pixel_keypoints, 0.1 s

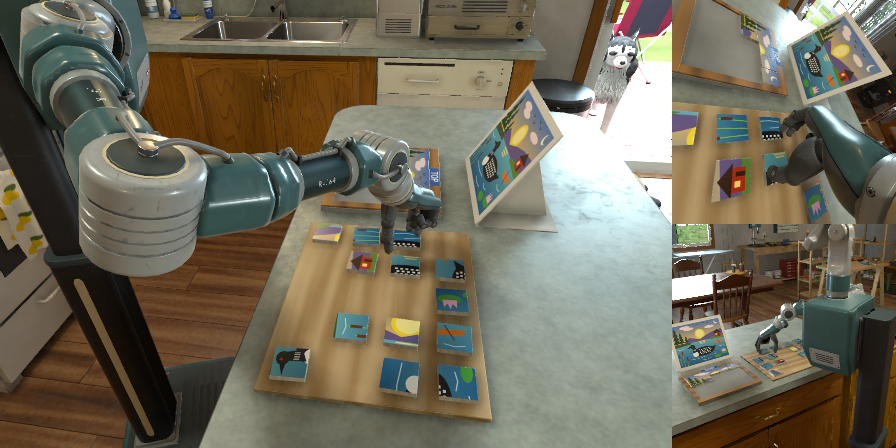R 116 21 796, 1 82 58, 68 -43 60, 58, tips 15 10 125, 24 83 126, 7 83 125, -10 40 66, -21 39 59. Base. Camera 1472, -2 -81 -58

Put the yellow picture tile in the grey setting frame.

R572461427555575424576533443t500500500i500500500m500500500r500500500l500500500 B500500500
